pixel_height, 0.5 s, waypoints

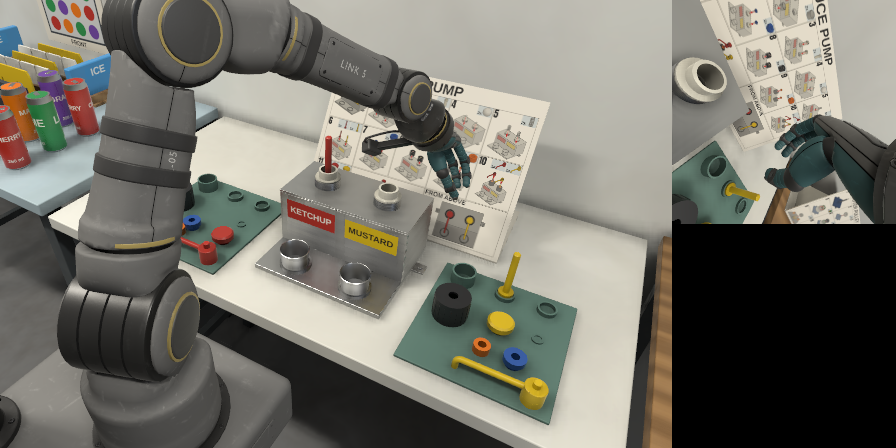R 202 431 675, 39 89 -22, 47 2 88, 26, tips 12 20 104, 20 59 105, 5 59 105. Base. Camera 616, 1 60 80, 100 -2 0

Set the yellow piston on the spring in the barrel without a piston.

R520243116528502547501t500500500 B500500500
